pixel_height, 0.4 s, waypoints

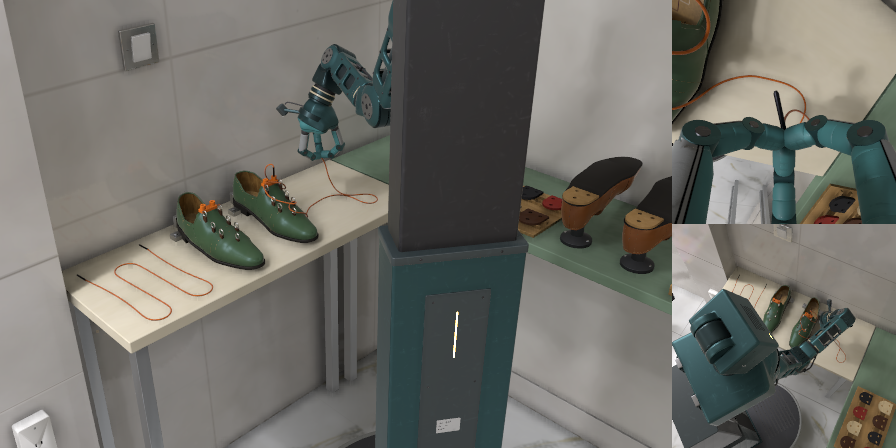R -45 803 1752, 4 98 19, 76 -15 63, 0, tips 0 -7 138, 7 4 137, -7 4 136. Base. Camera 934, -1 49 87, 100 1 0

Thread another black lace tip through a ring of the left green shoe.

R306182099513449491500t500507495i491495493m507496495
